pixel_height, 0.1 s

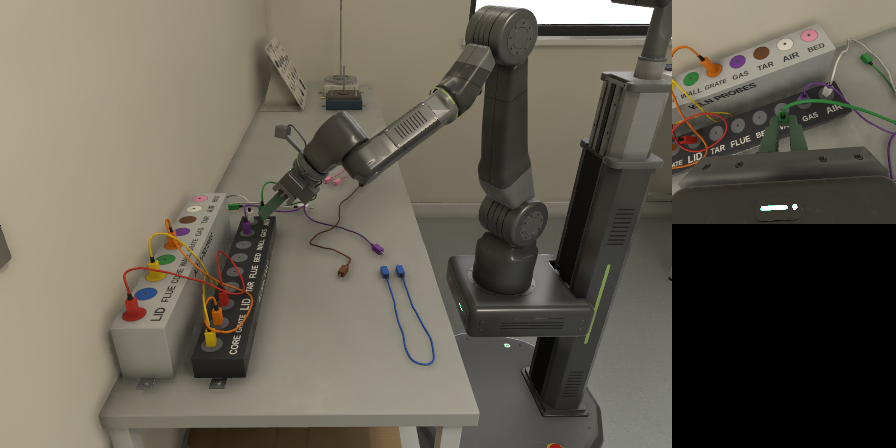R -141 445 910, -67 73 11, 24 7 97, 13. Base. Camera 567, 0 46 89, 100 0 0

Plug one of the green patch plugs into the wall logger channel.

R253217105508493503487 B500500500
